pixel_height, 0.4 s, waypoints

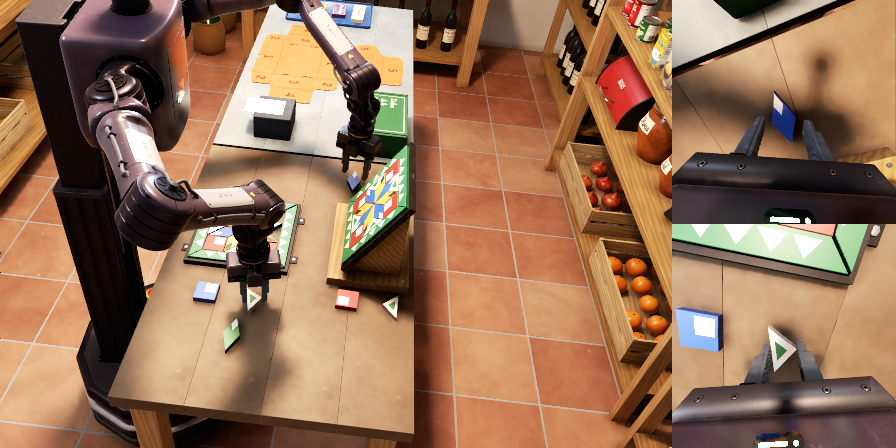R -102 1050 903, 0 100 0, 99 0 17, 33. L 130 1029 1346, 0 100 0, 87 0 -49, 50. Base. Camera 1073, 5 67 74, 100 -7 0

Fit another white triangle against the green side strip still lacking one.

R253274058500522500494 L354170044 B500500500
